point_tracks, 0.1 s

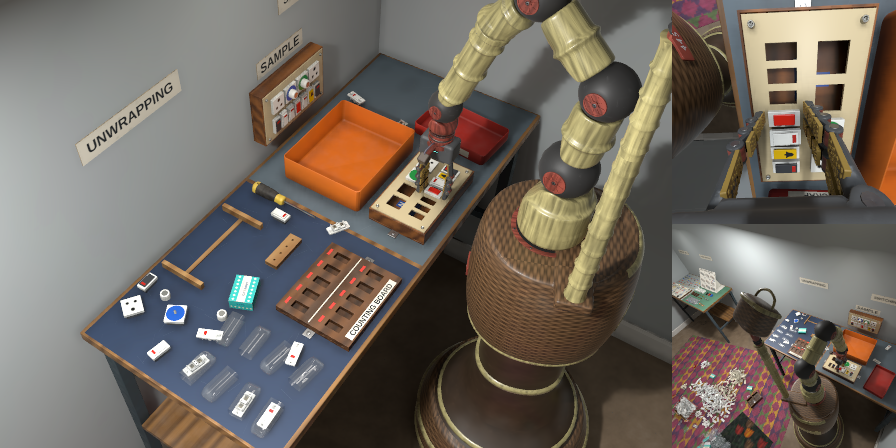R 260 -96 1959, 0 66 75, -83 -42 37, 56. Base. Camera 1474, 0 -66 -75
0: (437.8, 153.2, 1.869)
1: (445.7, 192.3, 1.945)
2: (420.6, 180.9, 1.973)
base: (0.000, 0.000, 0.000)

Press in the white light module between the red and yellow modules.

0: (439.0, 146.5, 1.852)
1: (447.0, 186.2, 1.927)
2: (421.6, 174.8, 1.956)
